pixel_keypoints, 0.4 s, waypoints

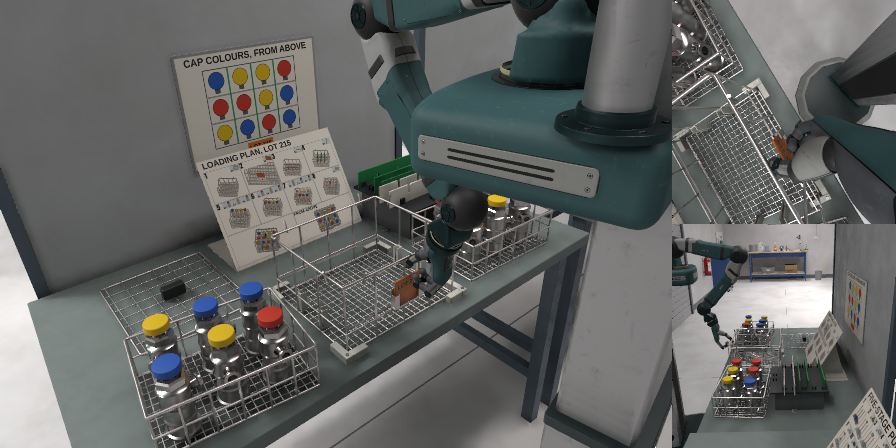R 144 87 995, -62 13 77, 49 84 25, 2, tips 24 48 122, 23 65 92, 5 65 99. Base. Camera 1443, -6 -88 -46

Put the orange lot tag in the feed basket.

R624521462571528466581552467t503484504i500500500m500500500 B500500500
